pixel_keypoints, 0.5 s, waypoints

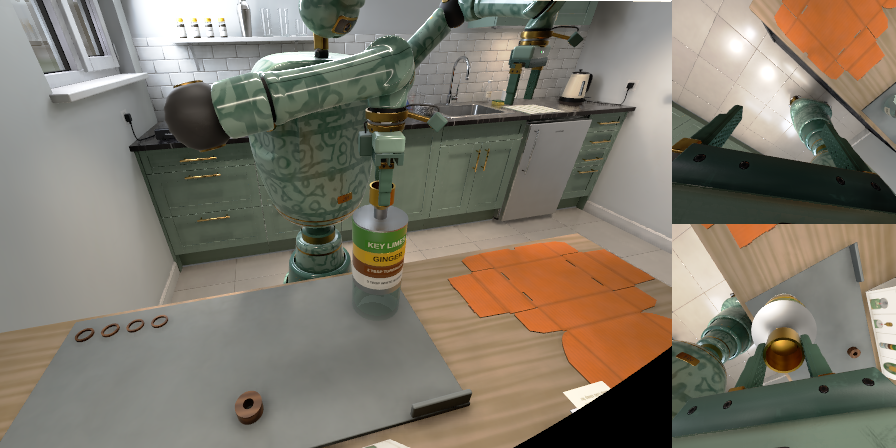R 88 -59 576, 3 86 51, 1 51 -86, 46. L 499 -345 824, 2 86 51, -76 34 -55, 110. Base. Camera 1366, -2 -86 -51

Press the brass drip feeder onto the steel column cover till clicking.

R548350493542434511548463475 L695234500670314500691306500 B500500500
